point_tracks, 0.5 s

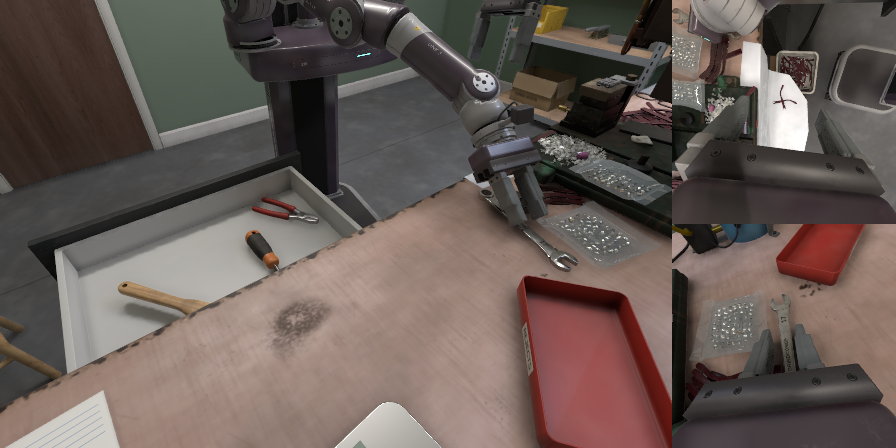R 307 -17 560, 29 93 -21, -94 24 -24, 32. L 318 -340 699, -16 91 39, -46 -42 78, 94. Camera 542, -2 -76 -65
0: (496.9, 146.3, 0.585)
1: (538.9, 208.7, 0.566)
2: (513.0, 216.2, 0.553)
10: (515.5, -16.8, 0.652)
11: (471.8, 52.4, 0.744)
12: (518.3, 54.7, 0.654)

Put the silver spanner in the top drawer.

0: (495.1, 153.1, 0.593)
1: (536.6, 214.9, 0.574)
2: (511.0, 222.4, 0.562)
10: (515.4, -16.6, 0.652)
11: (471.8, 52.5, 0.744)
12: (518.3, 54.8, 0.655)
